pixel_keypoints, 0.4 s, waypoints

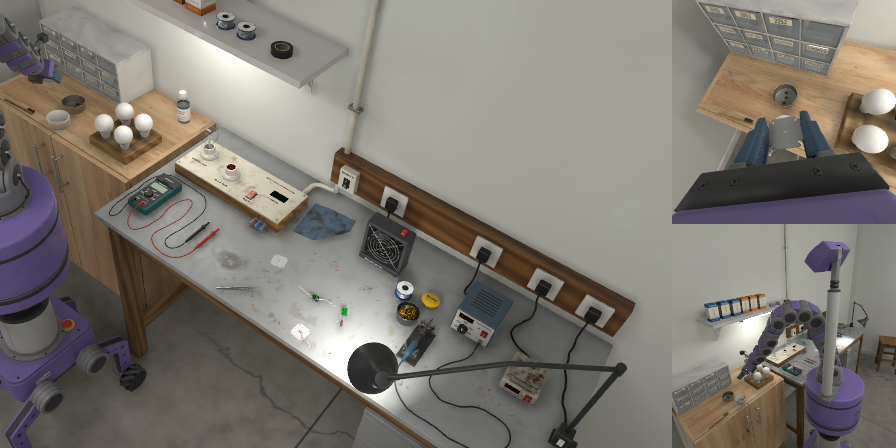R -924 -474 2057, -5 6 100, 99 14 4, 44. Base. Camera 1474, 13 -69 -71

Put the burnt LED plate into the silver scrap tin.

R223269579225290573241292574
